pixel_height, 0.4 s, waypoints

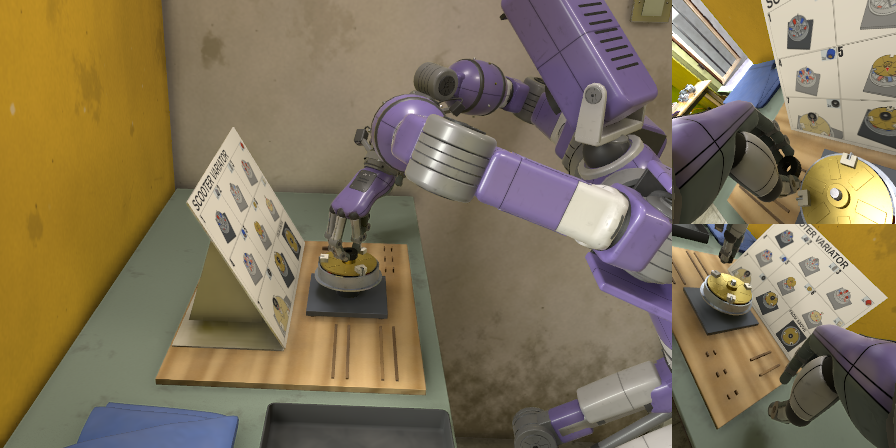R 124 508 1380, -1 100 0, -88 -1 -48, 14, tips 15 26 125, 15 67 125, 6 43 75, -10 40 66. L 34 519 1081, 0 100 0, 66 0 76, 22, tips 15 -28 124, 24 -66 125, 7 -66 125, -10 -43 56. Base. Camera 657, 1 40 92, 100 -2 0

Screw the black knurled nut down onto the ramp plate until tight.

R389180149500500500500t500500500i500500501m500500499r500500500 L348239130501470500485t501481494i499508498m499510496r500500500
